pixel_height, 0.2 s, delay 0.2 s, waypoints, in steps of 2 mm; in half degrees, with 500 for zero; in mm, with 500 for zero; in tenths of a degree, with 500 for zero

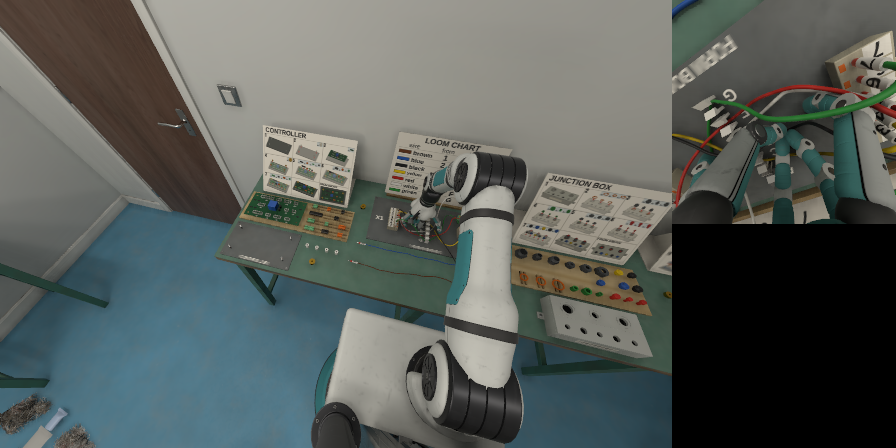R 351 889 591, 0 100 0, 14 0 99, 1, tips 0 -8 147, 46 -15 147, 7 6 147, -7 6 147, -97 -32 140. Base. Camera 1760, 0 83 55, 100 0 0

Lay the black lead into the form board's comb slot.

R415222437500501500499t500500500i501501500m498500500r502500500l500500500 B500500500
